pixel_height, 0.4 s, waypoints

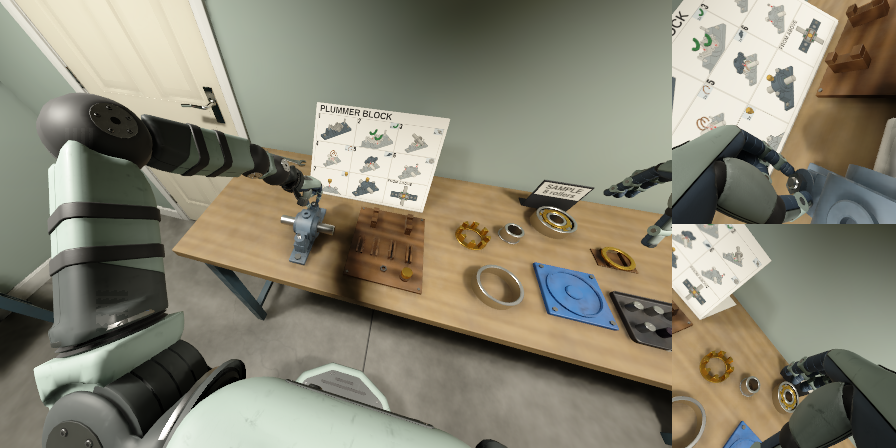R 442 254 219, 0 100 0, 25 0 97, 81, tips 13 -10 103, 18 89 104, 3 90 105, -11 90 102. L -70 511 486, 1 100 -2, -65 -1 -76, 11, tips 13 -23 104, 13 -56 105, 6 -37 56, -8 -34 50. Base. Head 14 52. Camera 598, 0 79 62, 100 0 0

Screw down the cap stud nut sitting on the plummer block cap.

R631212344 L313202085499389502501t500501500i500500500m500501504r500500503 B499499500
